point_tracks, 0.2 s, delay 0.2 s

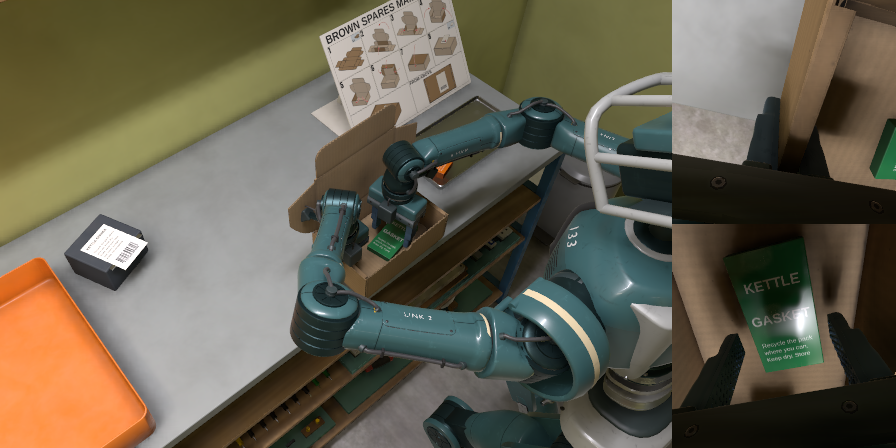R 118 16 1319, -3 63 78, 79 49 -37, 69. L 9 97 1283, 0 61 79, 74 -53 41, 9. Base. Camera 1131, 1 -62 -79
0: (397.2, 192.5, 1.226)
1: (373.8, 220.3, 1.336)
2: (408.8, 241.1, 1.303)
10: (339.6, 235.2, 1.188)
11: (344.4, 266.2, 1.289)
12: (334.0, 274.2, 1.277)
base: (0.000, 0.000, 0.000)

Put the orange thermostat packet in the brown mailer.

0: (418.8, 154.6, 1.184)
1: (387.9, 184.0, 1.297)
2: (434.7, 209.9, 1.257)
10: (339.6, 235.3, 1.187)
11: (343.6, 266.7, 1.288)
12: (335.0, 273.5, 1.278)
